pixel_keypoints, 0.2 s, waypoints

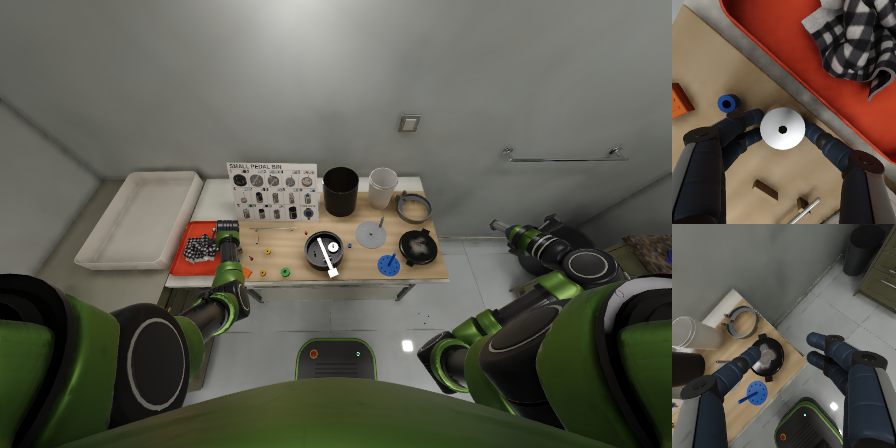R 500 33 662, 26 -6 96, 75 64 -16, 50, tips 0 -34 146, 12 33 147, -12 33 147. L -471 106 1042, -12 60 79, -58 -69 43, 43, tips 0 30 145, 12 -30 147, -12 -29 146. Base. Head 0 58. Camera 1822, 0 -53 -85

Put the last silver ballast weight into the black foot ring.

R690523501656502502678528500t500500499i500501500m500501500 L392511500397527496400538504t500478493i500518496m500517496 B500500500
